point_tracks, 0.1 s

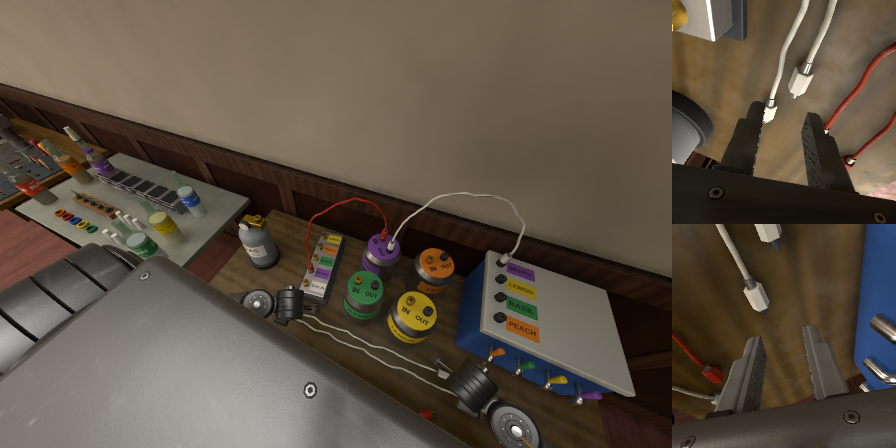R 378 457 617, 45 57 69, 45 -81 38, 31. L -181 285 778, -29 35 89, -33 84 -43, 31. Base. Camera 1611, 0 -64 -77
0: (471.1, 386.1, 0.534)
1: (470.3, 399.2, 0.608)
2: (474.3, 378.9, 0.627)
10: (286.2, 304.1, 0.671)
11: (279.8, 312.3, 0.767)
12: (286.2, 297.7, 0.789)
base: (0.000, 0.000, 0.000)

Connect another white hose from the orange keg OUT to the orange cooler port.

0: (466.5, 385.5, 0.566)
1: (472.5, 405.6, 0.623)
2: (474.4, 385.0, 0.648)
10: (288.2, 304.4, 0.701)
11: (276.3, 312.9, 0.789)
12: (283.5, 299.2, 0.815)
